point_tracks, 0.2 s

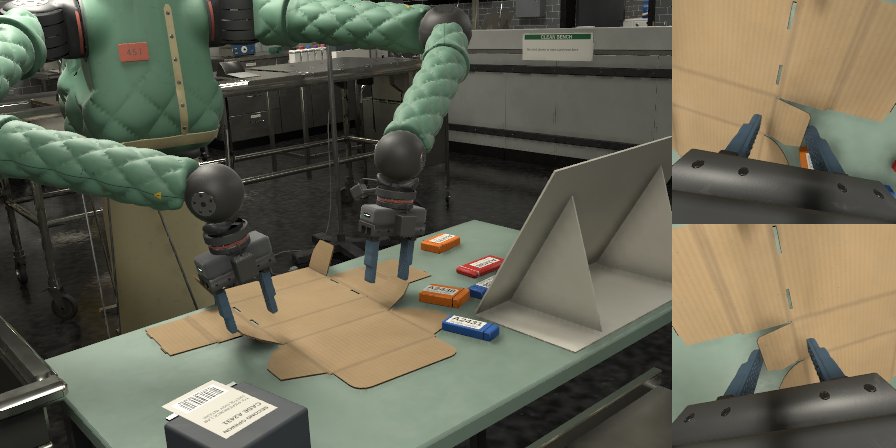R -134 143 1160, 22 90 37, 82 -38 44, 62. L 90 88 1291, -9 98 18, 84 -2 55, 61. Base. Camera 504, -6 -96 -28
0: (229.7, 245.7, 1.115)
1: (227.3, 324.8, 1.142)
2: (272.5, 302.4, 1.178)
10: (393.5, 205.8, 1.269)
11: (404.2, 271.7, 1.313)
12: (367.1, 274.4, 1.269)
base: (0.000, 0.000, 0.000)

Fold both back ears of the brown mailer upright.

0: (231.2, 246.1, 1.118)
1: (230.6, 324.7, 1.146)
2: (274.3, 302.0, 1.181)
10: (392.3, 206.8, 1.269)
11: (401.9, 273.1, 1.312)
12: (365.5, 275.1, 1.268)
